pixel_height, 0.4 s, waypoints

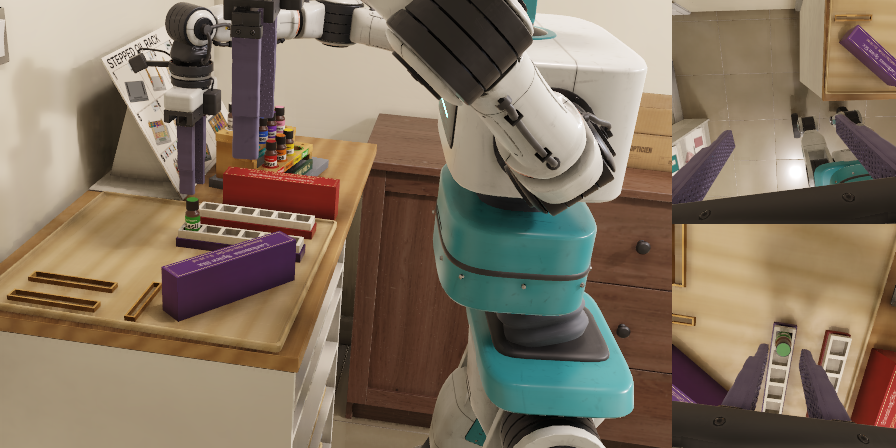R -209 512 1284, 0 100 0, 17 0 99, 40. L -69 263 830, 0 100 0, 4 0 100, 128. Base. Camera 631, 2 41 91, 100 -6 0

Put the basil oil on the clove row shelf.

R192202080500500500500 L254124368 B500500500
